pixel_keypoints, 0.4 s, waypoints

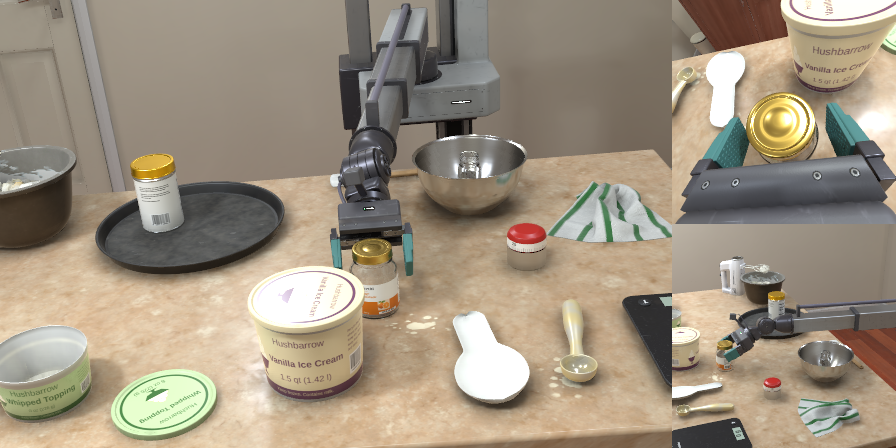R 56 62 1305, 5 79 -61, -100 8 3, 94. Camera 715, -9 -89 -44

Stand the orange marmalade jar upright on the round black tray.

R531470502571559501502567501
